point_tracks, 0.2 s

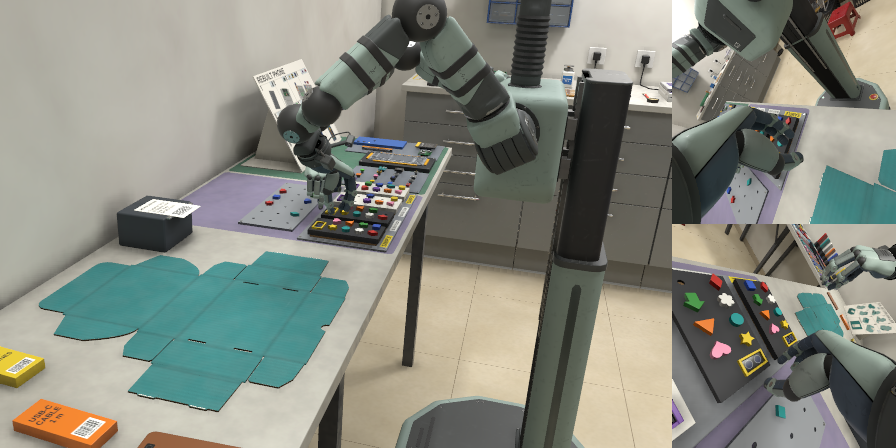R -36 -52 1552, -3 93 35, 4 36 -93, 15, tips 12 20 104, 13 59 105, 5 37 61, -8 34 55. L 4 -33 1311, -3 93 36, -73 22 -65, 21, tips 12 -23 105, 20 -56 105, 5 -56 106, -8 -34 55. Base. Camera 557, 4 -93 -36
0: (320.8, 150.4, 1.509)
1: (319.3, 198.3, 1.568)
2: (319.6, 203.2, 1.536)
3: (0.012, 0.020, 0.104)
4: (0.013, 0.059, 0.105)
5: (0.005, 0.037, 0.061)
6: (-0.008, 0.034, 0.055)
10: (339.0, 146.5, 1.268)
11: (329.4, 208.3, 1.298)
12: (344.5, 204.0, 1.324)
13: (0.012, -0.023, 0.105)
14: (0.020, -0.056, 0.105)
15: (0.005, -0.056, 0.106)
16: (-0.008, -0.034, 0.055)
base: (0.000, 0.000, 0.000)

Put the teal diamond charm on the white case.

0: (305.5, 150.5, 1.518)
1: (303.3, 198.1, 1.577)
2: (305.3, 202.9, 1.545)
4: (0.013, 0.058, 0.105)
5: (0.005, 0.037, 0.062)
10: (339.3, 146.4, 1.268)
11: (329.5, 208.3, 1.297)
12: (344.8, 203.9, 1.324)
